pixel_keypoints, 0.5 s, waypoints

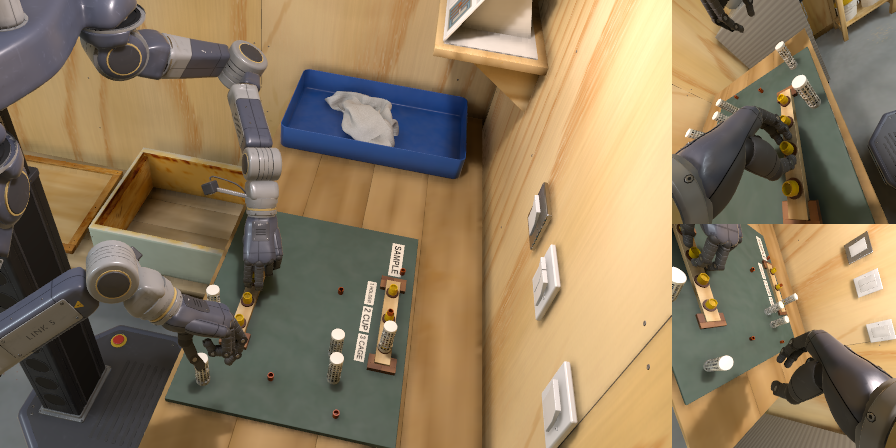R -197 216 933, 4 88 47, 92 -22 34, 29, tips 15 25 125, 24 69 125, 6 69 125, -10 40 66, -21 39 59. L -171 108 1213, -10 70 71, -10 -71 69, 24, tips 16 -28 124, 25 -66 125, 5 -66 125, -10 -43 58, -22 -41 52. Base. Camera 996, 10 -70 -71

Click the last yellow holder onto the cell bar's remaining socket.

R367607500363704501390692499t500500500i500500500m500500500r500500500l500500500 L419513496419558498419586494t499500501i499500501m500499500r500502506l501501507 B500500500
